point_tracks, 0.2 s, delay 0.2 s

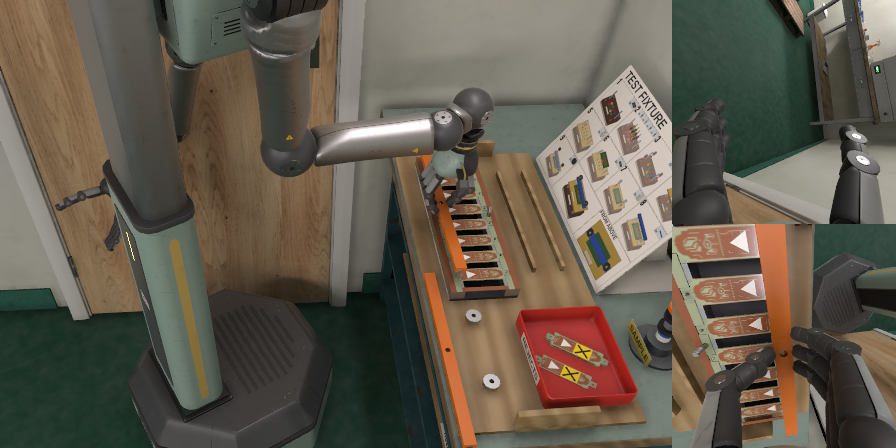R 222 -49 1427, -14 71 69, -99 -3 -16, 17, tips 0 -18 144, 23 16 146, 0 16 146, -23 16 146. L -598 1 1643, -66 75 -10, -61 -60 -52, 126, tips 0 76 145, 23 -74 147, 0 -74 147, -23 -74 147. Base. Camera 1845, 3 -70 -71
0: (455.9, 154.9, 1.344)
1: (449.4, 199.9, 1.430)
2: (432.6, 199.3, 1.424)
3: (0.000, -0.018, 0.144)
4: (0.023, 0.016, 0.146)
5: (0.000, 0.016, 0.146)
6: (-0.023, 0.016, 0.146)
10: (120.9, 186.3, 1.656)
11: (61.9, 204.5, 1.606)
12: (110.1, 241.2, 1.681)
13: (0.000, 0.076, 0.145)
14: (0.023, -0.074, 0.147)
15: (0.000, -0.074, 0.147)
16: (-0.023, -0.074, 0.147)
base: (0.000, 0.000, 0.000)

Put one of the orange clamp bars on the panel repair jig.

0: (456.1, 155.8, 1.345)
1: (446.3, 200.6, 1.430)
2: (436.2, 200.2, 1.427)
3: (0.000, 0.001, 0.136)
4: (0.023, 0.005, 0.142)
5: (0.000, 0.007, 0.143)
6: (-0.023, 0.006, 0.143)
